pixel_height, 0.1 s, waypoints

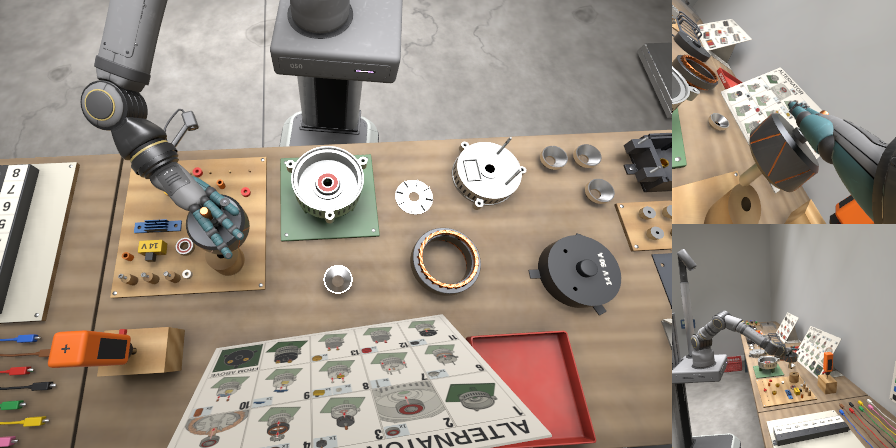R -185 533 194, 28 89 -35, 55 -45 -70, 25, tips 47 87 62, 32 125 74, 4 125 90. Base. Camera 674, 1 94 35, 100 -1 0

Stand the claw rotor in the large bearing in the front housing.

R224216153499491499502t500500500i468499491m519501494 B500500500
